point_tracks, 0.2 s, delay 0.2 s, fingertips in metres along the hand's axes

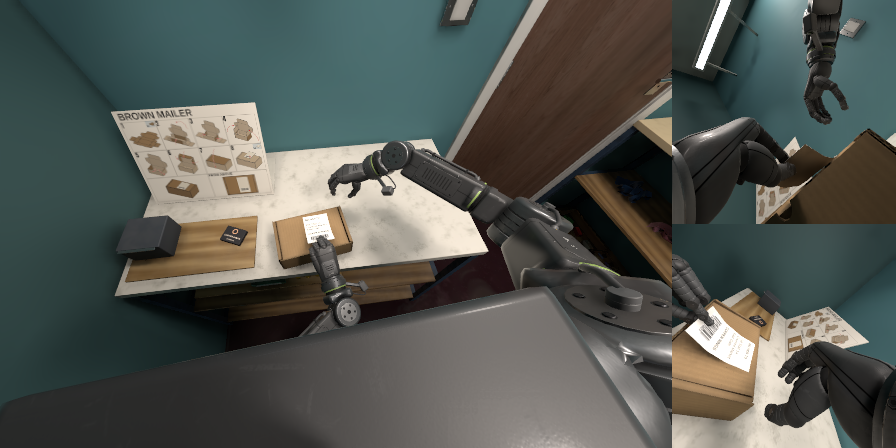R 19 -92 671, -21 47 86, -97 -21 -12, 36, tips 12 15 104, 18 63 105, 3 64 105, -11 64 102, -23 66 92. L -42 44 631, -35 -53 77, 11 80 59, 0, tips 13 -35 104, 14 -42 105, 5 -38 53, -9 -36 47, -18 -35 43. Base. Camera 669, 0 -50 -86
0: (352.3, 164.6, 0.568)
1: (350.2, 194.5, 0.674)
2: (332.2, 190.2, 0.668)
3 thumb: (0.012, 0.015, 0.104)
4 index: (0.018, 0.063, 0.105)
5 middle: (0.003, 0.064, 0.105)
6 ring: (-0.011, 0.064, 0.102)
7 little: (-0.023, 0.066, 0.092)
10: (335.0, 267.7, 0.538)
11: (320.7, 241.2, 0.637)
12: (319.7, 235.9, 0.625)
13 thumb: (0.013, -0.035, 0.104)
14 index: (0.014, -0.042, 0.105)
15 middle: (0.005, -0.038, 0.053)
16 ring: (-0.009, -0.036, 0.047)
17 little: (-0.018, -0.035, 0.043)
base: (0.000, 0.000, 0.000)

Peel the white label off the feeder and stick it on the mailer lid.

0: (352.3, 164.6, 0.568)
1: (350.2, 194.5, 0.674)
2: (332.2, 190.2, 0.667)
5 middle: (0.003, 0.064, 0.106)
10: (335.7, 269.7, 0.540)
11: (321.3, 243.1, 0.639)
12: (320.3, 237.7, 0.628)
13 thumb: (0.016, -0.049, 0.099)
14 index: (0.018, -0.024, 0.097)
16 ring: (-0.009, -0.035, 0.047)
